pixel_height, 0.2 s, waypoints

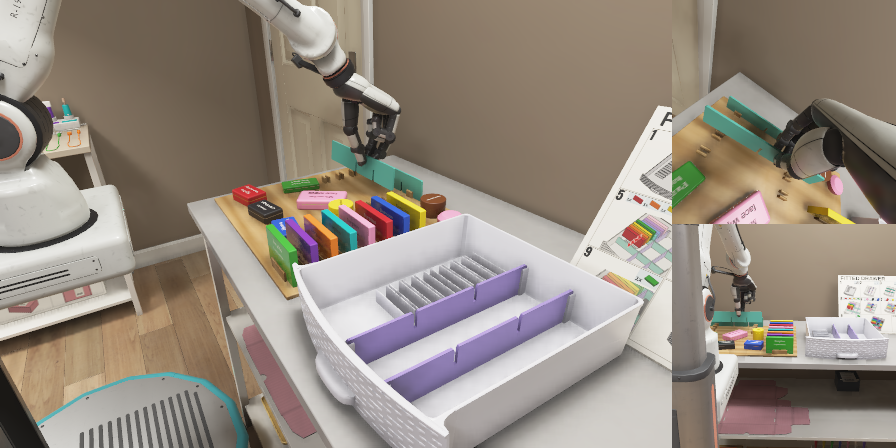R 52 305 936, -4 100 -2, 88 5 47, 0, tips 21 57 176, 33 76 178, 9 77 177, -14 57 84, -30 57 76. Base. Camera 406, -2 45 89, 100 5 0

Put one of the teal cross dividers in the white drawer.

R369145134500500501500t502523491i497489496m499491496r500501496l500501497
